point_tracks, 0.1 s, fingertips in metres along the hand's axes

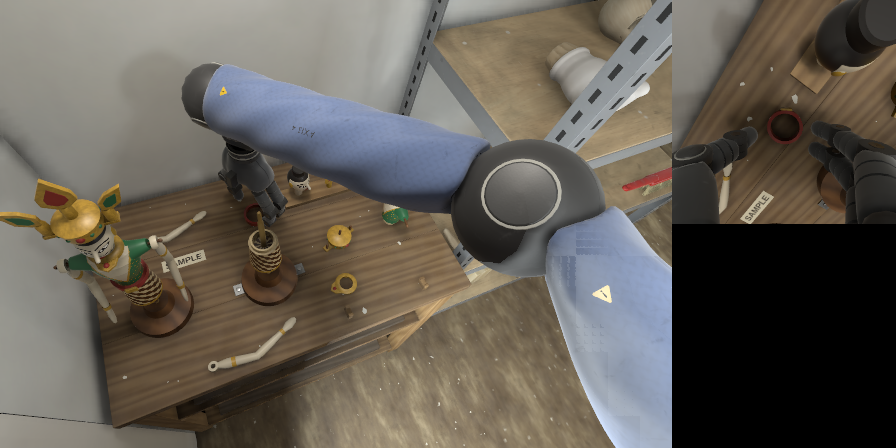R -185 -45 869, -9 49 87, 81 54 -22, 69, tips 0 -46 177, 15 45 178, -15 45 178. Base. Camera 801, 9 -49 -87
0: (246.8, 170.0, 0.765)
1: (237.6, 192.4, 0.879)
2: (267.8, 213.3, 0.859)
3 thumb: (0.000, -0.046, 0.177)
4 index: (0.015, 0.045, 0.178)
5 middle: (-0.015, 0.045, 0.178)
base: (0.000, 0.000, 0.000)

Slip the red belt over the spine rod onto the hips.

0: (246.6, 171.1, 0.766)
1: (237.5, 193.3, 0.880)
2: (267.8, 214.2, 0.860)
3 thumb: (0.000, -0.047, 0.177)
5 middle: (-0.015, 0.045, 0.179)
